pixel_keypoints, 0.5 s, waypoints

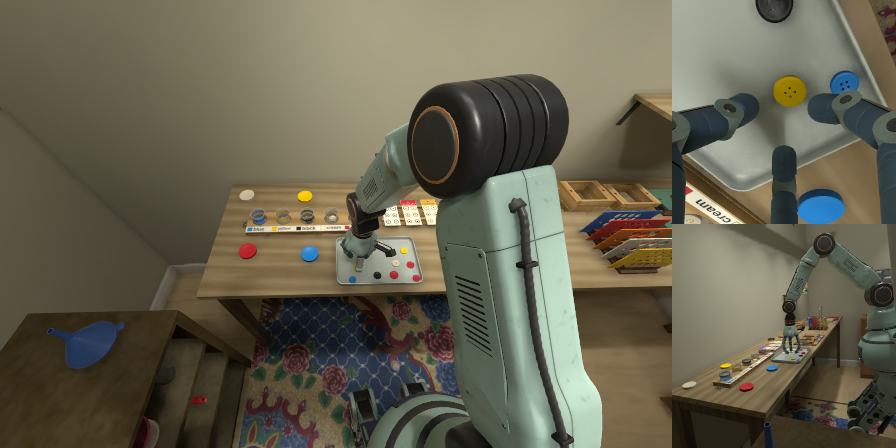R 70 109 777, 0 61 79, -89 36 -28, 37, tips 0 -27 147, 23 13 147, -23 14 147. Base. Camera 734, 0 -62 -79

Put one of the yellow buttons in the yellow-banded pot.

R524526517530551516512563513t500500500i500500500m500500499
